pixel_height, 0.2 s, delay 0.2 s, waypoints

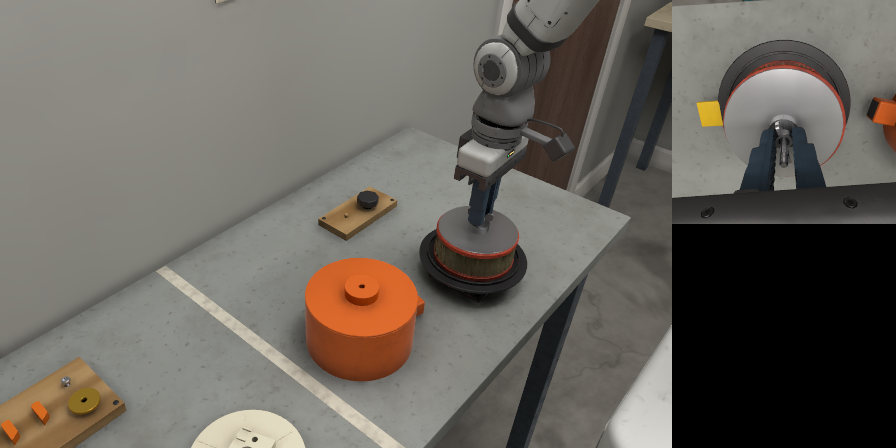R 213 512 711, -1 100 1, -65 0 -76, 14. Base. Camera 632, 1 60 80, 100 -1 0

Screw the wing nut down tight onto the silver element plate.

R480211119500500500532 B500500500
